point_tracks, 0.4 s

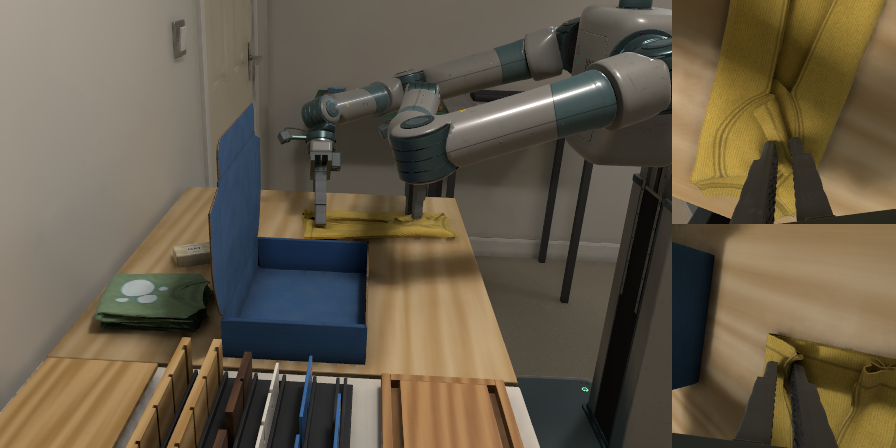R -34 -6 1427, 0 96 -26, -5 26 96, 15. L 179 -29 1491, -2 93 37, -49 -33 81, 15. Base. Camera 557, 3 -93 -37
0: (319.6, 169.0, 1.459)
1: (319.6, 218.3, 1.411)
2: (319.2, 222.5, 1.444)
10: (416.5, 159.8, 1.447)
11: (408.5, 207.9, 1.505)
12: (417.3, 212.7, 1.477)
base: (0.000, 0.000, 0.000)

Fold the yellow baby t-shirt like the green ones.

0: (319.5, 168.0, 1.460)
1: (319.6, 216.8, 1.409)
2: (319.2, 221.7, 1.447)
10: (416.3, 159.5, 1.448)
11: (407.1, 207.0, 1.509)
12: (417.7, 212.8, 1.476)
